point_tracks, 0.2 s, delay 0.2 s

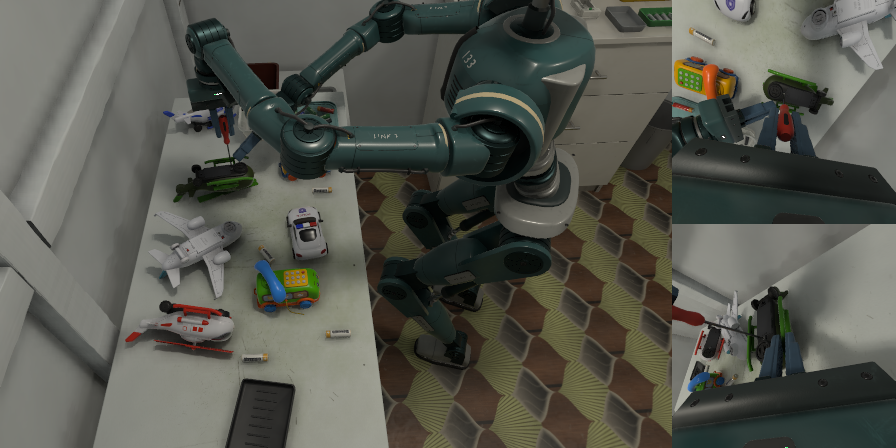R -235 -167 1133, -68 73 7, -28 -35 89, 6. L -242 -205 1015, -3 65 76, -95 21 -21, 17. Base. Camera 1614, 0 -62 -79
0: (271.4, 117.1, 1.126)
1: (238.7, 155.1, 1.122)
2: (237.6, 152.8, 1.145)
10: (214.3, 80.2, 0.924)
11: (215.1, 130.2, 1.011)
12: (232.1, 127.4, 1.019)
base: (0.000, 0.000, 0.000)

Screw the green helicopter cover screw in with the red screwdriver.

0: (271.4, 117.2, 1.125)
1: (238.6, 154.9, 1.124)
2: (237.8, 153.2, 1.142)
10: (214.7, 82.4, 0.928)
11: (217.4, 131.8, 1.016)
12: (230.4, 129.6, 1.022)
